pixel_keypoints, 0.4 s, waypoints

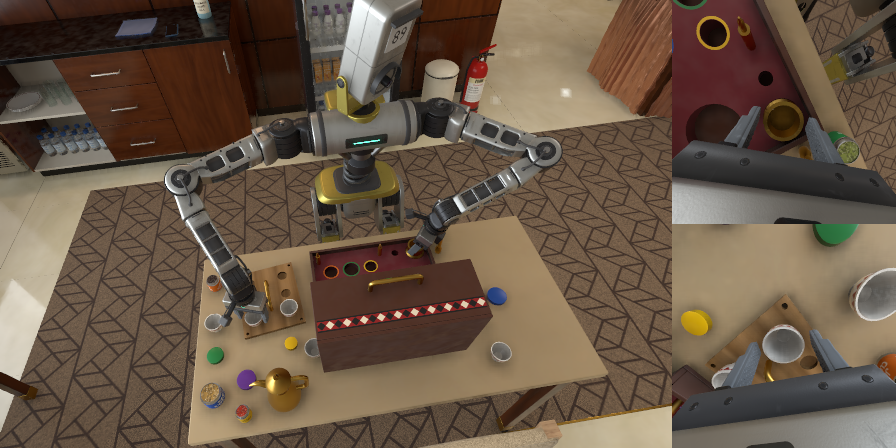R -249 277 1160, 5 64 77, -98 -11 16, 69. L 264 65 1268, -25 47 85, 51 -68 53, 64. Base. Camera 1105, -5 -64 -77

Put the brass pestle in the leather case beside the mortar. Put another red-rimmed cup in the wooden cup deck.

R388602478414637478386628481 L612491479601504482586527486 B500500500
